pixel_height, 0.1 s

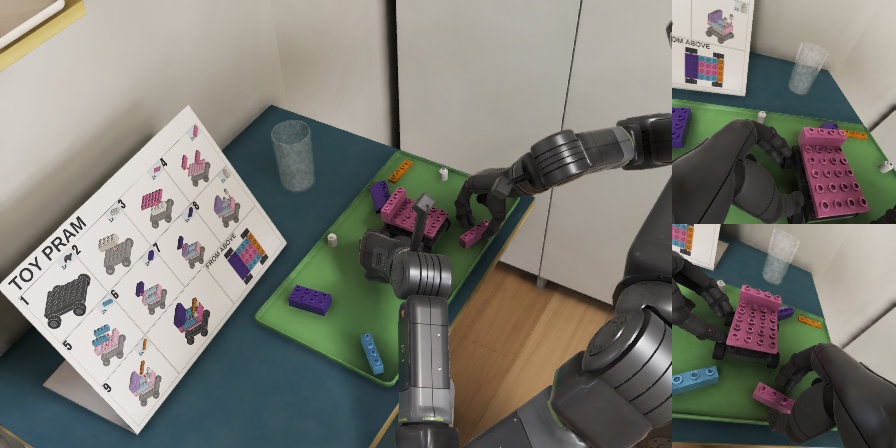R 162 1002 953, -17 98 -13, -62 0 78, 29, tips 15 25 124, 23 69 125, 6 69 125, -10 40 66, -21 39 60. L 27 993 917, 35 64 68, 92 -11 -38, 44, tips 15 -17 125, 24 -76 126, 6 -76 125, -10 -40 66, -21 -39 59. Base. Camera 1034, -6 71 70, 100 8 0

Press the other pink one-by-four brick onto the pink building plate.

R476228025500501500501t500500500i500499500r500500500l500500500 L399244037499500501502t493501500i500500500m500500500r500500500l500500500 B500500500
